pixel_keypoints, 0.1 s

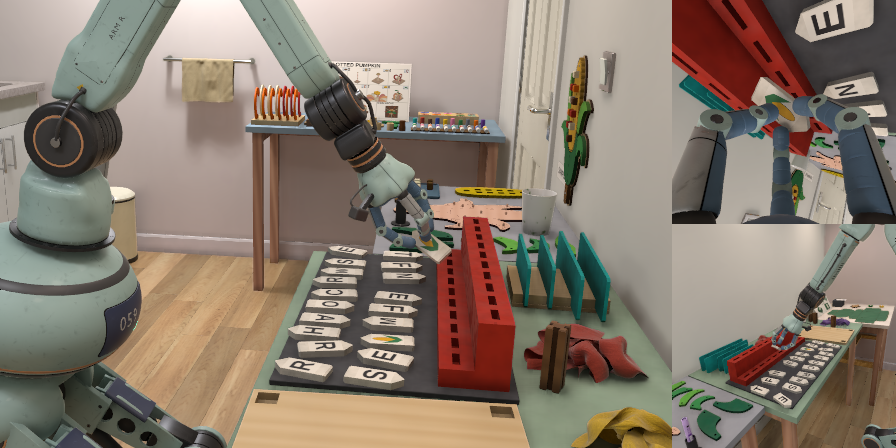R 138 15 1238, 55 75 36, -37 -16 91, 21, tips 0 -15 144, 19 7 147, -19 7 147. Base. Camera 1204, 2 -96 -27

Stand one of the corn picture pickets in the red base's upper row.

R545426482593504494589494483t500500500i490498496m510498496 B500500500
